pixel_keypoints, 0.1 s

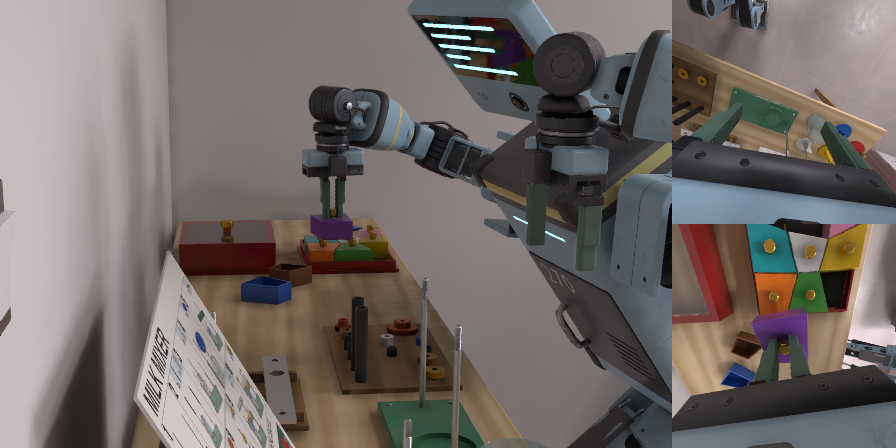R -7 -24 1985, 0 98 22, 96 -6 27, 15. L 257 26 1171, -1 98 22, 27 21 -94, 110. Base. Camera 537, 1 -98 -22

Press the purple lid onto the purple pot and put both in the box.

R500381532495470533505469531 L727378500749553500695514500 B500500500
